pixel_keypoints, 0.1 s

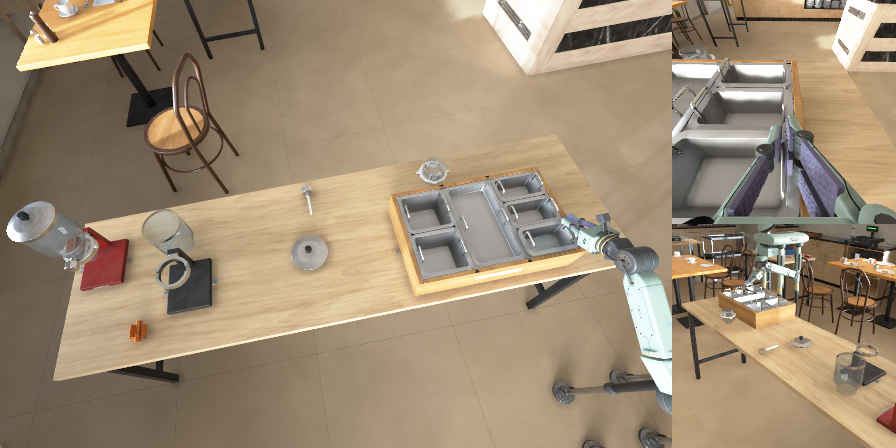R 769 -8 1129, -11 -42 90, 98 -20 3, 5. Base. Camera 1194, -7 -48 -87

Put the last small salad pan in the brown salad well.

R759520501727496501731495501 B500500500
